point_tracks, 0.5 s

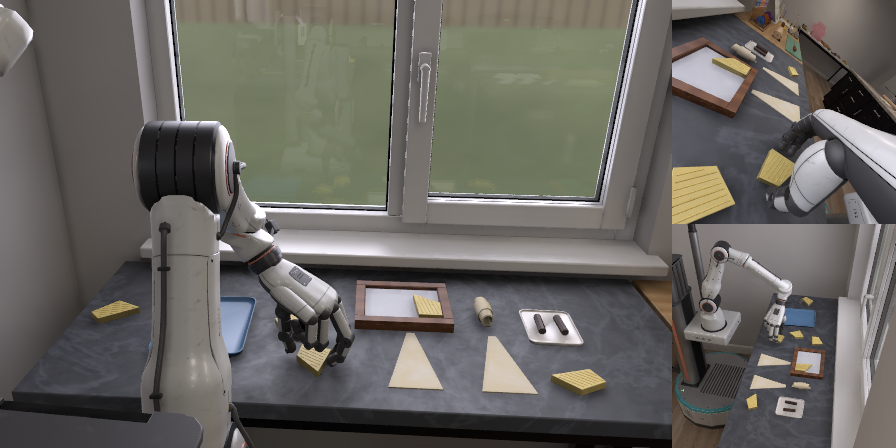R -46 242 1139, -1 92 39, 95 13 -30, 68, tips 21 22 176, 34 111 178, 9 111 178, -14 57 94, -31 55 84. Base. Camera 696, 1 -92 -39
0: (310.5, 293.4, 1.092)
1: (290.2, 343.3, 1.152)
2: (332.4, 352.0, 1.126)
3: (0.021, 0.022, 0.176)
4: (0.034, 0.111, 0.178)
5: (0.009, 0.111, 0.178)
6: (-0.014, 0.057, 0.094)
7: (-0.031, 0.055, 0.084)
base: (0.000, 0.000, 0.000)

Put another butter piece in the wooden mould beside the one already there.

0: (310.4, 297.2, 1.094)
1: (291.5, 347.0, 1.153)
2: (330.9, 355.3, 1.129)
3: (0.021, 0.027, 0.176)
4: (0.033, 0.106, 0.178)
5: (0.009, 0.106, 0.178)
6: (-0.014, 0.057, 0.093)
7: (-0.030, 0.055, 0.085)
